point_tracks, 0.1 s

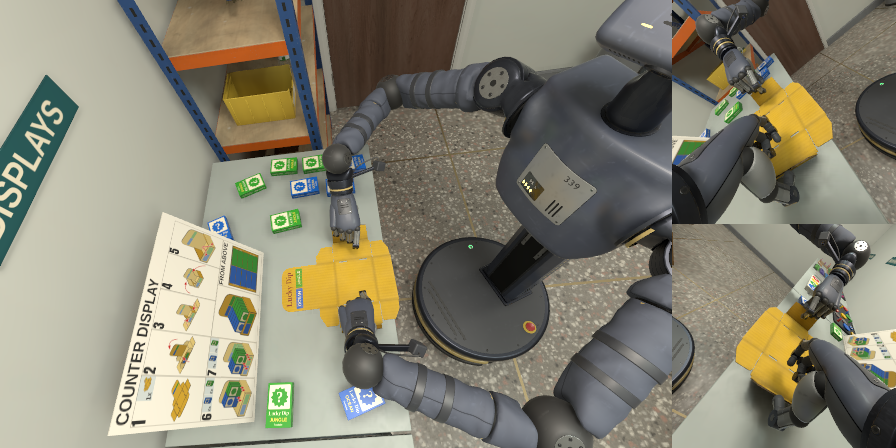R 49 31 885, 12 55 83, 9 83 -56, 31, tips 16 15 108, 16 79 109, 6 43 75, -10 40 66, -21 39 60. L 71 233 771, 10 43 90, 10 89 -44, 30, tips 16 -16 109, 16 -79 109, 6 -43 75, -10 -40 66, -21 -39 59. Base. Camera 829, -11 -49 -87
0: (349.3, 208.9, 0.786)
1: (351.7, 226.5, 0.900)
2: (353.9, 242.0, 0.871)
3: (0.016, 0.015, 0.108)
4: (0.016, 0.079, 0.109)
5: (0.006, 0.043, 0.075)
6: (-0.010, 0.040, 0.066)
7: (-0.021, 0.039, 0.060)
10: (363.4, 310.3, 0.663)
11: (366.0, 330.4, 0.760)
12: (363.1, 309.2, 0.782)
13: (0.016, -0.016, 0.109)
14: (0.016, -0.079, 0.109)
15: (0.006, -0.043, 0.075)
16: (-0.010, -0.040, 0.066)
17: (-0.021, -0.039, 0.059)
base: (0.000, 0.000, 0.000)

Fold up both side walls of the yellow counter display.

0: (348.7, 206.6, 0.801)
1: (351.1, 224.1, 0.915)
2: (353.3, 239.4, 0.887)
3: (0.017, 0.015, 0.108)
4: (0.016, 0.080, 0.108)
5: (0.006, 0.044, 0.074)
7: (-0.021, 0.039, 0.059)
10: (364.4, 318.4, 0.665)
11: (367.0, 337.8, 0.761)
12: (363.9, 315.7, 0.784)
13: (0.016, -0.014, 0.109)
14: (0.016, -0.079, 0.110)
15: (0.006, -0.044, 0.074)
